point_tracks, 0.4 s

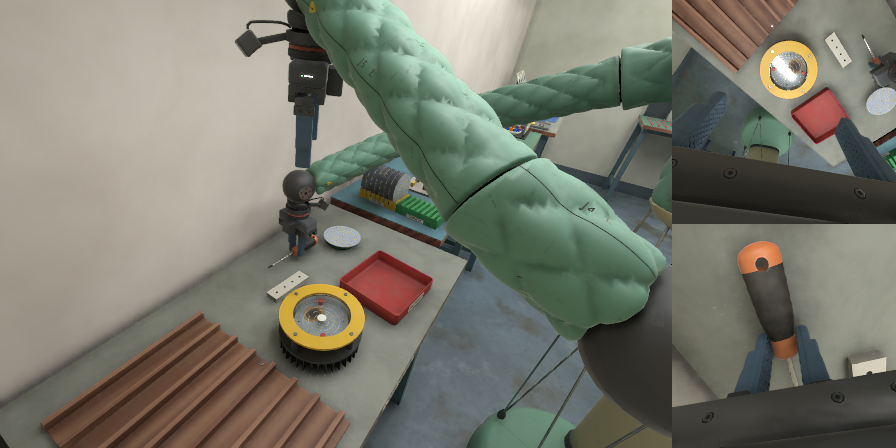R -117 75 1042, -9 84 53, 75 41 -52, 25. L -44 -122 535, -9 84 53, 3 -53 85, 110. Base. Camera 658, 9 -84 -53
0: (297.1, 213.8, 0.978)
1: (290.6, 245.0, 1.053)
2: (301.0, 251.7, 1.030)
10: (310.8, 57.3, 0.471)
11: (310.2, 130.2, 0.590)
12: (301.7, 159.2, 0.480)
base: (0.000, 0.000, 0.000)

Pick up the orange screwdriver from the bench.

0: (300.1, 190.4, 0.936)
1: (295.0, 227.0, 1.003)
2: (303.6, 232.4, 0.980)
10: (311.5, 56.8, 0.471)
11: (310.7, 129.8, 0.590)
12: (302.3, 158.7, 0.480)
